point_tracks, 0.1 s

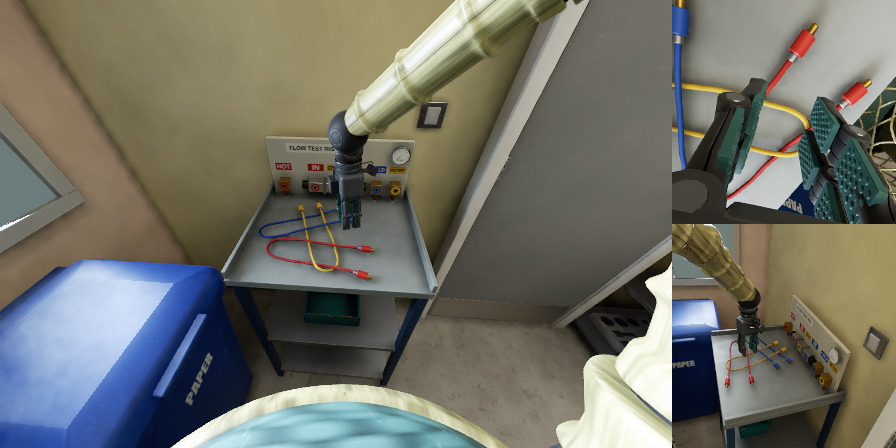R 35 -18 625, 4 77 64, 22 62 -75, 38. Base. Head -4 40. Camera 533, 0 -76 -65
0: (347.6, 178.0, 0.548)
1: (345.1, 210.5, 0.647)
2: (350.5, 222.9, 0.603)
base: (0.000, 0.000, 0.000)
head: (-0.072, 0.704)

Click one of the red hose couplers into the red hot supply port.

0: (350.8, 188.2, 0.576)
1: (351.1, 217.7, 0.675)
2: (351.2, 230.5, 0.630)
head: (-0.069, 0.703)
